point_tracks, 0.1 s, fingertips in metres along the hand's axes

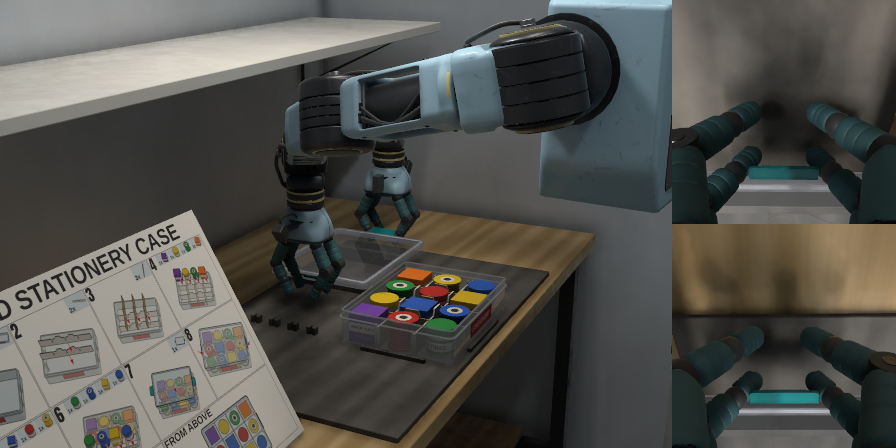R 97 18 1746, 0 96 29, 88 14 -45, 23, tips 19 -21 130, 19 19 129, -19 24 130, -19 -24 130. L -46 99 1495, 1 95 30, -88 -14 45, 29, tips 19 23 131, 19 -23 131, -19 -25 131, -19 25 131. Base. Camera 580, -1 -95 -30
0: (387.4, 170.7, 1.711)
1: (376.1, 231.0, 1.756)
2: (397.0, 234.3, 1.737)
3 thumb: (0.019, -0.021, 0.130)
4 index: (0.019, 0.019, 0.129)
5 middle: (-0.019, 0.024, 0.130)
6 ring: (-0.019, -0.024, 0.130)
10: (305.0, 213.4, 1.459)
11: (293.0, 282.2, 1.506)
12: (319.7, 287.3, 1.483)
13 thumb: (0.019, 0.023, 0.131)
14 index: (0.019, -0.023, 0.131)
15 middle: (-0.019, -0.025, 0.131)
16 ring: (-0.019, 0.025, 0.131)
base: (0.000, 0.000, 0.000)

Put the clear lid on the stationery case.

0: (388.5, 153.7, 1.698)
1: (377.2, 214.9, 1.743)
2: (398.2, 218.0, 1.724)
4 index: (0.019, 0.018, 0.129)
5 middle: (-0.019, 0.018, 0.129)
6 ring: (-0.019, -0.018, 0.129)
10: (305.6, 193.6, 1.446)
11: (293.4, 263.6, 1.493)
12: (320.7, 268.5, 1.470)
13 thumb: (0.019, 0.023, 0.132)
14 index: (0.019, -0.023, 0.132)
15 middle: (-0.019, -0.023, 0.131)
16 ring: (-0.019, 0.023, 0.131)
